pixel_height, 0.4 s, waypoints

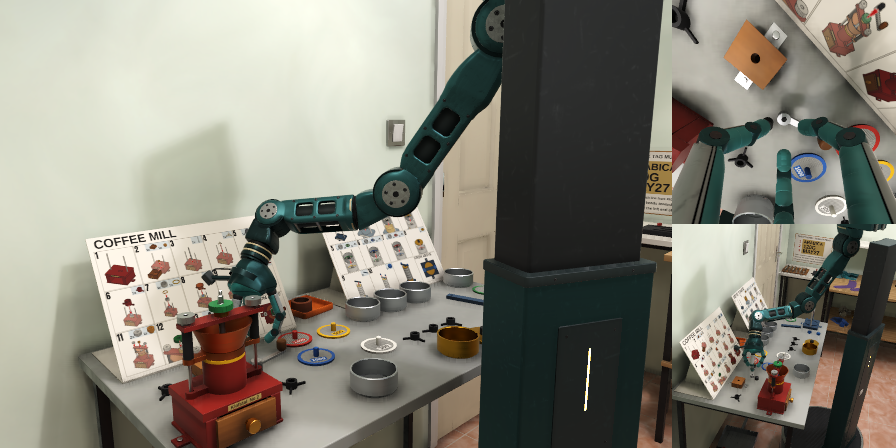R -173 414 1018, 1 100 0, 61 0 80, 39, tips 0 -28 152, 24 14 152, -24 14 153. Base. Camera 481, 0 18 98, 100 2 0

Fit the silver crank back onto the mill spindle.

R255352028501499501487t500505499i496498499m506497498 B500500500
